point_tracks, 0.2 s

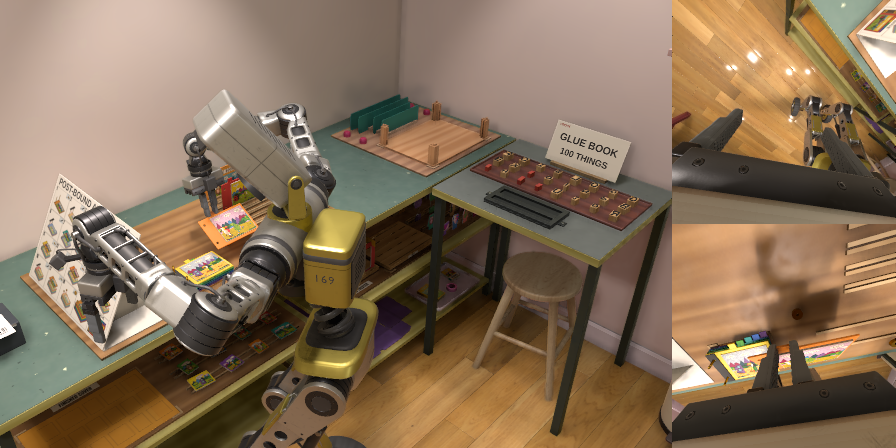R -371 -39 2012, 15 90 41, 72 -39 58, 16. L -429 181 1320, 1 84 54, 26 -52 81, 110. Base. Camera 1185, -1 -84 -54
0: (200.7, 172.5, 1.963)
1: (205.0, 212.3, 2.002)
2: (215.1, 207.7, 2.023)
10: (103.4, 265.7, 1.256)
11: (132.2, 295.3, 1.373)
12: (96.9, 337.4, 1.268)
base: (0.000, 0.000, 0.000)

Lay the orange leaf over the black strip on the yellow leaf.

0: (188.0, 180.9, 1.952)
1: (196.2, 221.5, 1.977)
2: (205.9, 217.1, 1.997)
10: (103.3, 265.7, 1.256)
11: (132.1, 295.3, 1.373)
12: (96.9, 337.4, 1.268)
